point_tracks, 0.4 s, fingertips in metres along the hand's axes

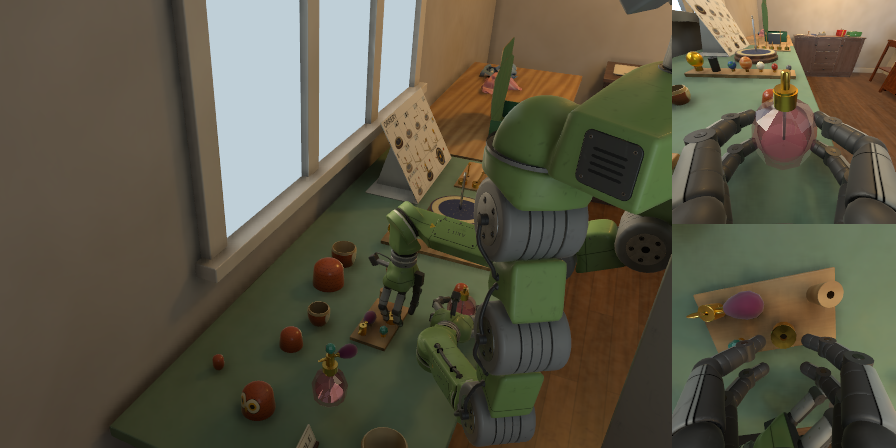R 152 214 1422, -2 86 50, 57 -40 71, 39, tips 18 -27 147, 18 28 147, -18 27 147, -18 -26 147. L 306 214 1443, 40 -18 90, 91 23 -35, 60, tips 19 38 146, 18 -38 147, -18 -38 146, -18 39 145. Base. Camera 1766, 2 -86 -51
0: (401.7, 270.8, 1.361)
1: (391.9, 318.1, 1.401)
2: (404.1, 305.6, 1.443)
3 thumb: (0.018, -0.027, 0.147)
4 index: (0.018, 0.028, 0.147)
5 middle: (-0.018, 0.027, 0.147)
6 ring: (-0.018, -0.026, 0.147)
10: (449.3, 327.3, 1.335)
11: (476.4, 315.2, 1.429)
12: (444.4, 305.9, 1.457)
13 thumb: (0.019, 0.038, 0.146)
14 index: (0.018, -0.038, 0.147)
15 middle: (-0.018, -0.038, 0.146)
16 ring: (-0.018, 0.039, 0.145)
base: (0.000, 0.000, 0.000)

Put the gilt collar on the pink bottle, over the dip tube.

0: (401.3, 277.0, 1.370)
1: (392.9, 322.3, 1.415)
2: (402.1, 312.8, 1.447)
3 thumb: (0.018, -0.019, 0.147)
4 index: (0.018, 0.020, 0.147)
5 middle: (-0.018, 0.019, 0.147)
6 ring: (-0.018, -0.017, 0.147)
10: (449.1, 328.9, 1.335)
11: (473.1, 316.0, 1.432)
12: (447.0, 308.4, 1.455)
13 thumb: (0.018, 0.010, 0.138)
14 index: (0.021, 0.003, 0.133)
15 middle: (-0.015, 0.004, 0.133)
16 ring: (-0.015, -0.003, 0.132)
